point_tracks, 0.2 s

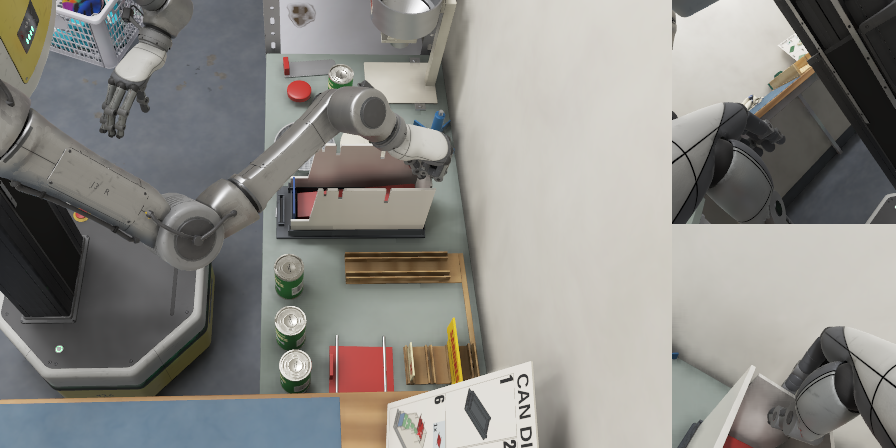R 170 -94 1259, 12 50 86, 99 -3 -12, 0, tips 17 40 134, 18 57 135, 7 48 68, -11 47 60. L -419 -215 1356, -22 79 57, 31 -50 81, 104, tips 9 10 133, 25 -112 135, 7 -113 135, -11 -113 131. Base. Camera 1188, 5 -49 -87
0: (426.7, 131.9, 1.156)
1: (421.5, 172.2, 1.260)
2: (432.4, 171.8, 1.257)
3: (0.017, 0.040, 0.134)
4: (0.018, 0.057, 0.135)
5: (0.007, 0.048, 0.068)
6: (-0.011, 0.047, 0.060)
10: (127.5, 59.3, 1.288)
11: (141.5, 104.3, 1.406)
12: (106.7, 127.1, 1.306)
13: (0.009, 0.010, 0.133)
14: (0.025, -0.112, 0.135)
15: (0.007, -0.113, 0.135)
16: (-0.011, -0.113, 0.131)
base: (0.000, 0.000, 0.000)

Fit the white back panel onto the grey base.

0: (427.2, 132.2, 1.157)
1: (421.7, 172.6, 1.261)
2: (432.6, 172.2, 1.258)
3: (0.017, 0.039, 0.134)
4: (0.018, 0.058, 0.135)
10: (127.4, 59.3, 1.288)
11: (141.3, 104.3, 1.406)
12: (106.6, 127.2, 1.306)
15: (0.006, -0.113, 0.135)
